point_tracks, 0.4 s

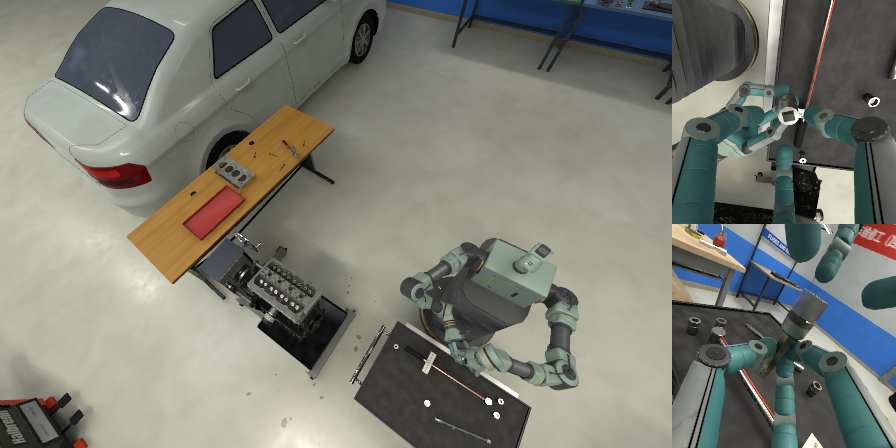R 592 646 1317, 14 86 -50, -99 17 1, 3, tips 0 -16 145, 4 4 146, -5 4 146. L 591 602 1242, 9 47 88, 6 88 -48, 44, tips 0 30 147, 26 -15 147, -26 -15 146. Base. Camera 2515, -9 -49 -87
0: (452.1, 333.5, 1.376)
1: (463.4, 360.0, 1.316)
2: (458.6, 360.8, 1.317)
3: (0.000, -0.016, 0.145)
4: (0.004, 0.004, 0.146)
5: (-0.005, 0.004, 0.146)
10: (477.9, 357.4, 1.136)
11: (470.3, 366.8, 1.226)
12: (466.2, 350.8, 1.257)
13: (0.000, 0.030, 0.147)
14: (0.026, -0.015, 0.147)
15: (-0.026, -0.015, 0.146)
base: (0.000, 0.000, 0.000)

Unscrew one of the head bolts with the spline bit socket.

0: (452.1, 333.5, 1.376)
1: (467.4, 359.3, 1.316)
2: (454.5, 361.4, 1.317)
3: (0.000, 0.014, 0.125)
4: (-0.032, -0.019, 0.106)
5: (0.030, -0.018, 0.108)
10: (475.4, 358.2, 1.161)
11: (468.1, 367.3, 1.251)
12: (464.1, 351.6, 1.282)
14: (0.026, -0.015, 0.146)
15: (-0.027, -0.015, 0.146)
